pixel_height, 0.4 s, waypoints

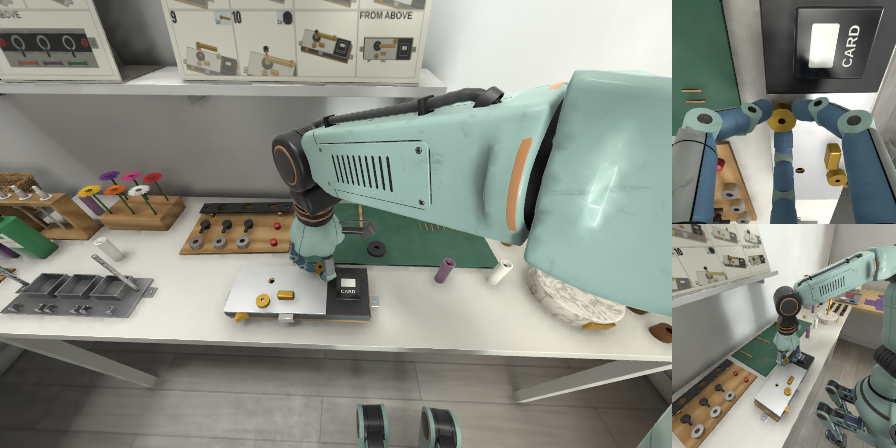R -33 394 263, 0 100 0, -53 0 -85, 19, tips 0 -19 145, 15 8 146, -15 8 146. Base. Head 3 45. Camera 468, 0 71 70, 100 0 0

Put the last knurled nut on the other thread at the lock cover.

R319267071500500500485t500511495i490492494m511492494 B500500500
